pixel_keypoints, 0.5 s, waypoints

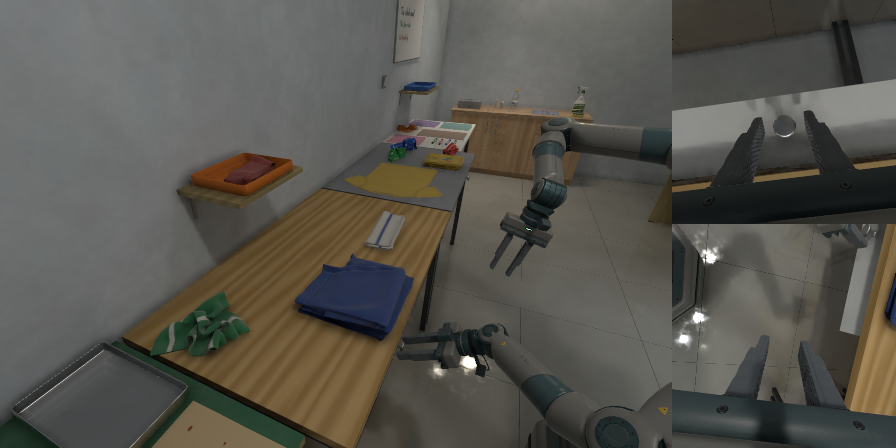R 510 136 1063, -30 85 44, -88 -42 23, 39. L 202 366 1018, -78 27 57, -43 44 -79, 52. Base. Camera 1479, -1 -88 -48

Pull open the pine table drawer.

R683516500 L604679501565689517567677486 B500500500
